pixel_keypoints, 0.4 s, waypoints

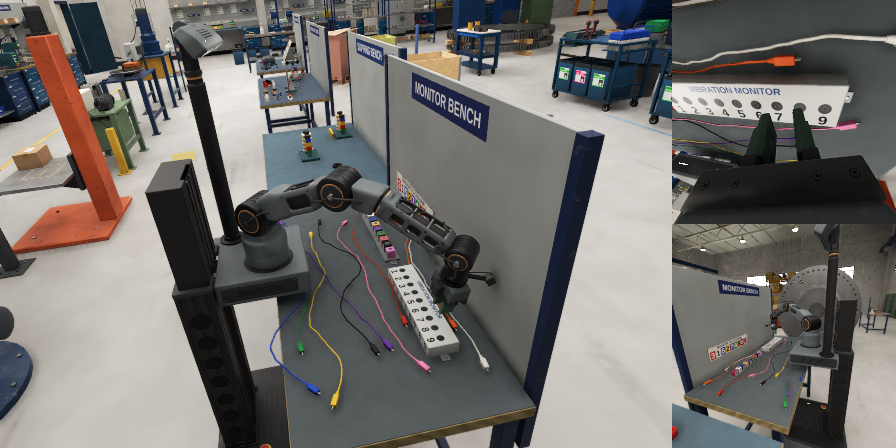R 286 213 1098, -7 76 65, 28 64 -72, 24. Base. Camera 853, -8 -87 -49

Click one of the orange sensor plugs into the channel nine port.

R627591514616621518622641519 B500500500
